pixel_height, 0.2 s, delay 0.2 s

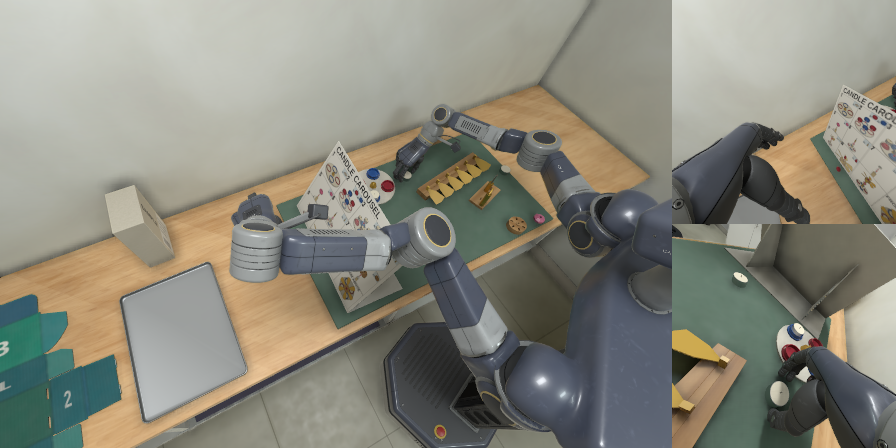R 298 947 782, 0 100 0, -83 0 -56, 48, tips 15 15 124, 24 79 125, 6 79 125, -10 40 66, -21 39 60. L -101 593 341, 14 97 18, 45 10 -89, 96, tips 15 12 123, 21 -106 124, 4 -106 125, -13 -107 122, -28 -104 102. Base. Camera 981, 3 86 51, 100 -4 0

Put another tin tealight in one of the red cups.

R406173033500500500475t500512500i500488500m500487500r500500500l500500500 L274227388 B500500500
